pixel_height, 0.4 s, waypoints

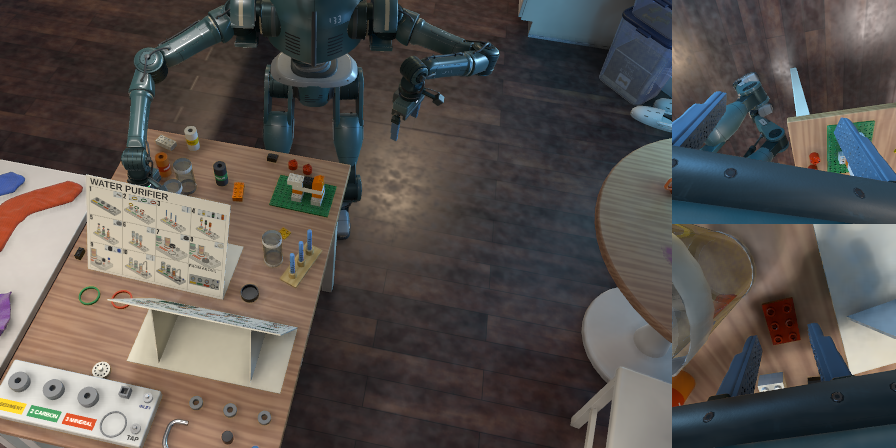R -517 1533 1165, -1 100 -1, -37 -1 -93, 48. L 256 1325 1331, 0 100 0, -56 0 -83, 110. Base. Camera 1567, 3 81 59, 100 -4 0

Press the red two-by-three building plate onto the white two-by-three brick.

R150207014499501500500 L404124242500499500500 B500500500
